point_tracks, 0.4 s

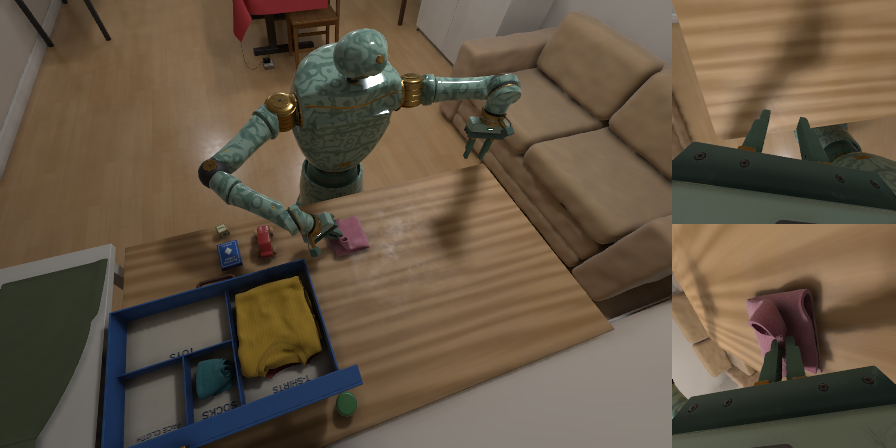R 5 37 1019, 60 23 77, -72 56 40, 7. L 453 -228 998, -6 68 73, -100 -6 -3, 38. Base. Camera 1677, 4 -54 -84
0: (313.0, 226.1, 0.927)
1: (339.4, 231.7, 1.014)
2: (333.5, 236.1, 1.024)
10: (488.7, 120.0, 0.910)
11: (464.1, 153.2, 0.997)
12: (481.5, 154.4, 0.999)
base: (0.000, 0.000, 0.000)

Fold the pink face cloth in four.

0: (309.3, 227.8, 0.929)
1: (336.2, 233.1, 1.015)
2: (330.9, 237.2, 1.025)
10: (488.7, 120.1, 0.910)
11: (464.1, 153.2, 0.997)
12: (481.6, 154.4, 0.999)
